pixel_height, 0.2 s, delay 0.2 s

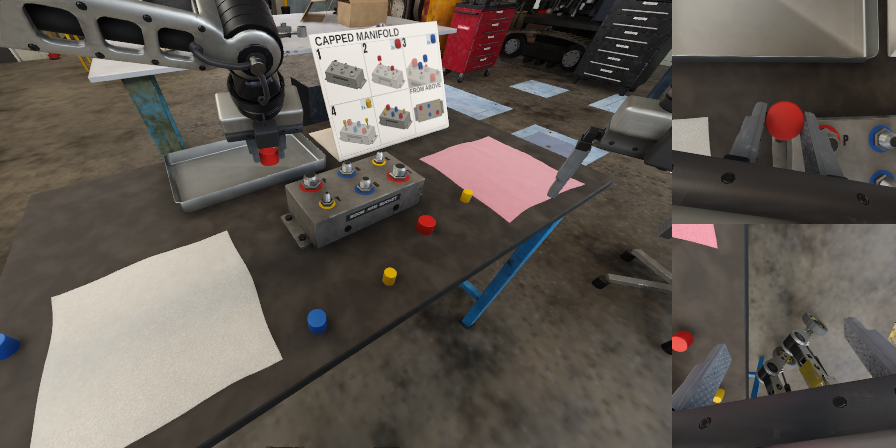R 359 224 259, 0 100 0, 76 0 -65, 110. L -121 237 419, -14 88 45, 95 0 30, 33. Base. Head 0 45. Camera 382, 0 71 71, 100 0 0

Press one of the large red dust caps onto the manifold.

R609205158 L308159144500503499467
